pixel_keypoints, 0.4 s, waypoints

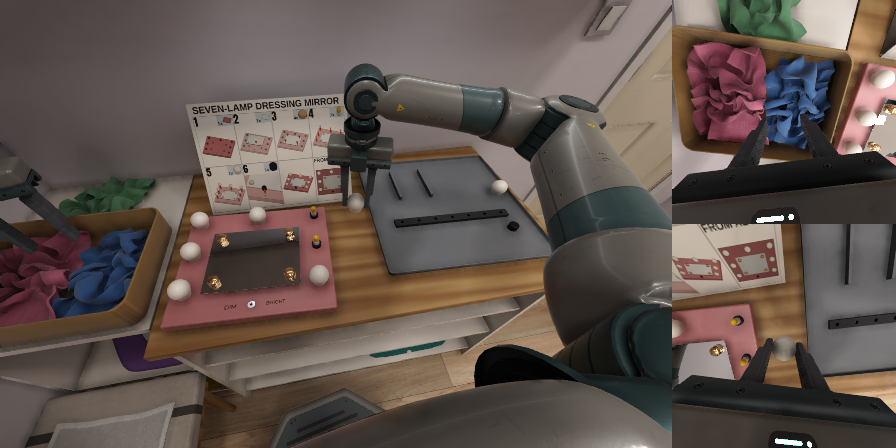R 49 -58 638, 0 65 76, 99 10 -9, 42. L -571 31 517, 0 65 76, 90 -33 29, 60. Base. Head -19 49. Camera 569, 0 -65 -76

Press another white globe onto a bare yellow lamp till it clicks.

R478439446470496453492499454 L157456500240512500192532500
